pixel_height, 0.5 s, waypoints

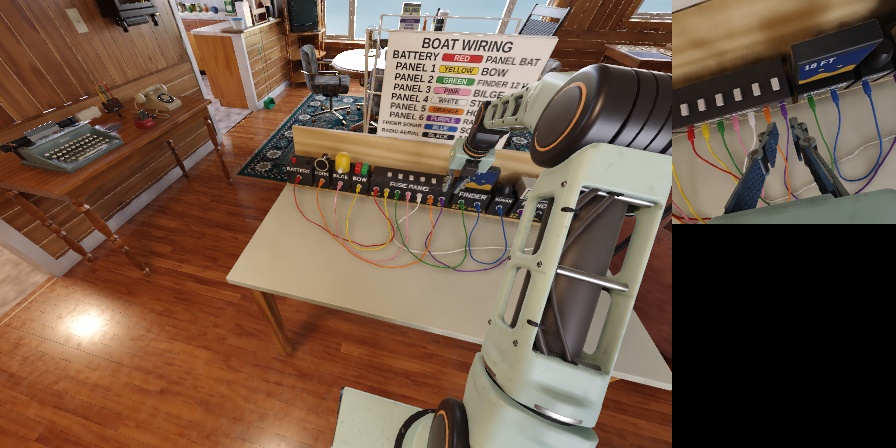R 372 484 643, 10 93 36, 97 0 -25, 22. Base. Camera 638, 0 72 70, 100 0 0

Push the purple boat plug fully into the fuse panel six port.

R456184193500500500557 B500500500
